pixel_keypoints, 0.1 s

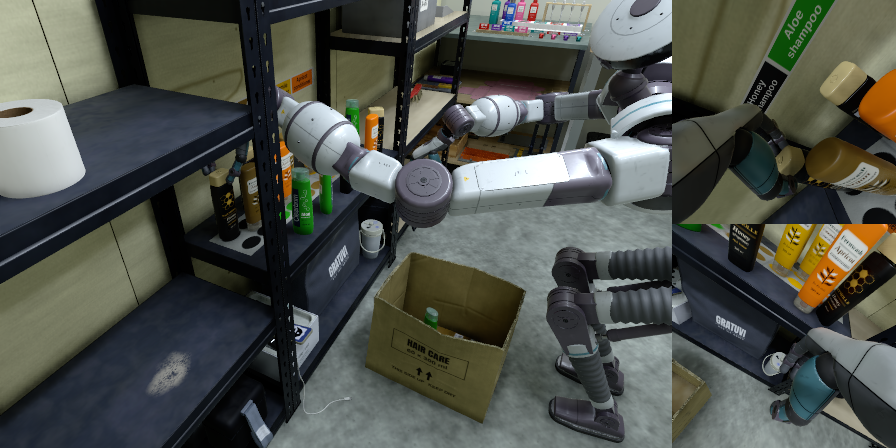R 335 -166 1624, 13 86 49, -87 -13 47, 51, tips 21 22 153, 30 94 155, 6 94 154. L -316 -140 1184, -31 92 23, 88 37 -30, 47, tips 21 -24 154, 30 -91 154, 6 -92 154. Base. Camera 1339, 0 -83 -55

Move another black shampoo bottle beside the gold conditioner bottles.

R587387500t500500500 L395347492396418491374404493t500501500i500499500m500500500 B500500500
